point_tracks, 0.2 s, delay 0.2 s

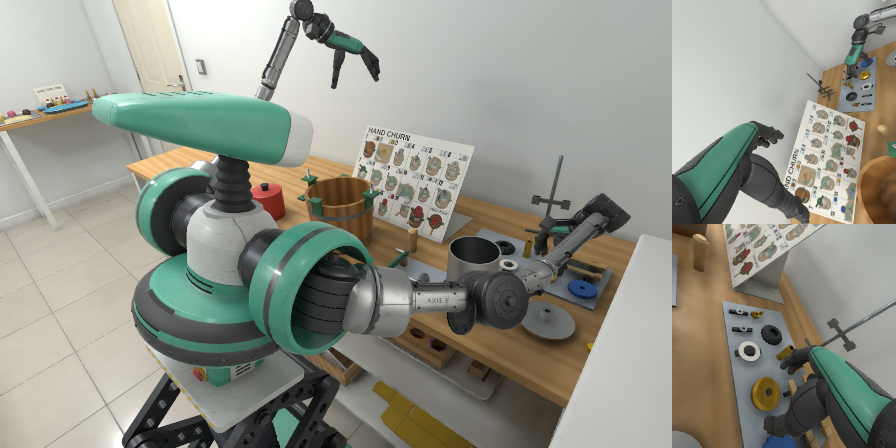R 535 91 934, 9 85 52, -3 -52 85, 71, tips 15 3 124, 24 90 126, 6 90 125, -10 40 66, -21 39 60. L 52 -396 1031, 17 71 69, -98 17 7, 96, tips 15 12 123, 21 -106 124, 4 -106 125, -13 -107 122, -28 -104 102. Base. Camera 669, -9 -85 -52
0: (559.9, 218.1, 0.871)
1: (559.1, 270.7, 0.895)
2: (539.9, 248.7, 0.973)
3: (0.015, 0.003, 0.124)
4: (0.024, 0.090, 0.126)
5: (0.006, 0.090, 0.125)
6: (-0.010, 0.040, 0.066)
7: (-0.021, 0.039, 0.060)
10: (347.4, 33.6, 0.948)
11: (333.1, 83.6, 1.034)
12: (374.6, 75.3, 1.027)
13: (0.015, 0.012, 0.123)
14: (0.021, -0.106, 0.124)
15: (0.004, -0.106, 0.125)
16: (-0.013, -0.107, 0.122)
17: (-0.028, -0.104, 0.102)
base: (0.000, 0.000, 0.000)

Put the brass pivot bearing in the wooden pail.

0: (556.4, 226.2, 0.883)
1: (555.7, 278.0, 0.906)
2: (536.9, 255.6, 0.984)
5: (0.007, 0.090, 0.125)
6: (-0.009, 0.040, 0.066)
7: (-0.022, 0.039, 0.059)
10: (347.5, 33.6, 0.948)
11: (333.2, 83.6, 1.035)
12: (374.7, 75.3, 1.027)
